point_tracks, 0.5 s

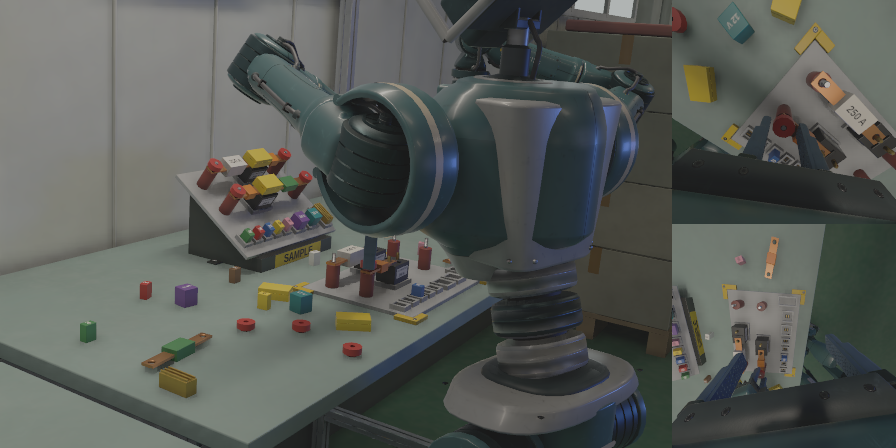R 238 -137 1544, -7 97 24, 96 13 -25, 110. L 60 62 1457, -8 97 23, 7 -22 97, 36. Base. Camera 480, 7 -97 -24
0: (467.7, 86.2, 1.515)
1: (427.0, 146.7, 1.560)
2: (495.8, 154.0, 1.528)
10: (374.6, 192.1, 1.429)
11: (369.0, 254.0, 1.484)
12: (367.9, 262.4, 1.430)
base: (0.000, 0.000, 0.000)

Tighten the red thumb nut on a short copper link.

0: (467.8, 86.1, 1.515)
1: (426.9, 146.6, 1.560)
2: (495.7, 154.0, 1.528)
10: (374.5, 192.0, 1.429)
11: (368.5, 256.5, 1.467)
12: (368.3, 259.6, 1.447)
